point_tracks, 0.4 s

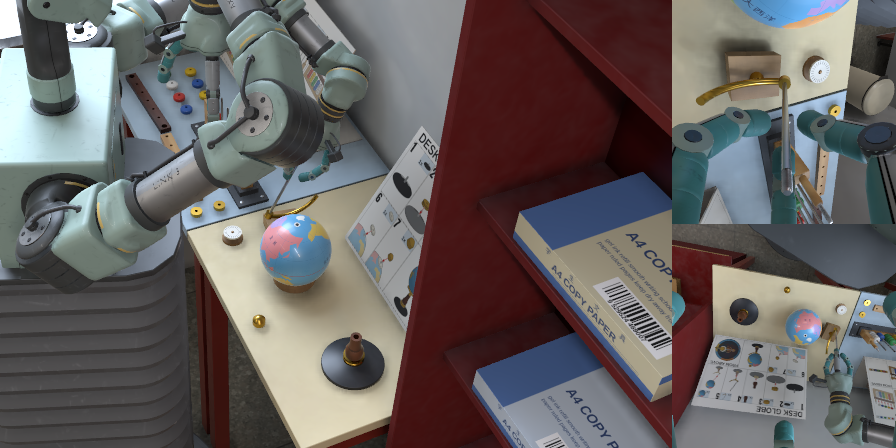R -181 -194 1489, -7 71 70, -10 -71 70, 142, tips 0 -82 147, 71 41 147, -71 41 147. L -83 -107 2045, -45 71 54, -54 27 -80, 23, tips 0 20 147, 17 -10 146, -17 -10 147. Base. Camera 1533, 7 -71 -70
0: (210.2, 20.7, 1.405)
1: (212.8, 125.6, 1.432)
2: (210.6, 57.5, 1.546)
3: (0.000, -0.082, 0.147)
4: (0.071, 0.041, 0.147)
5: (-0.071, 0.041, 0.147)
10: (319.6, 124.0, 1.980)
11: (287.3, 172.3, 2.028)
12: (299.6, 167.3, 2.062)
13: (0.000, 0.020, 0.147)
14: (0.017, -0.010, 0.146)
15: (-0.017, -0.010, 0.147)
base: (0.000, 0.000, 0.000)

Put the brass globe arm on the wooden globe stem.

0: (210.1, 20.8, 1.405)
1: (212.7, 125.6, 1.432)
2: (210.5, 57.5, 1.546)
10: (316.3, 129.5, 1.987)
11: (284.6, 177.5, 2.035)
12: (296.4, 172.6, 2.069)
13: (0.000, 0.018, 0.147)
14: (0.016, -0.009, 0.146)
15: (-0.015, -0.009, 0.147)
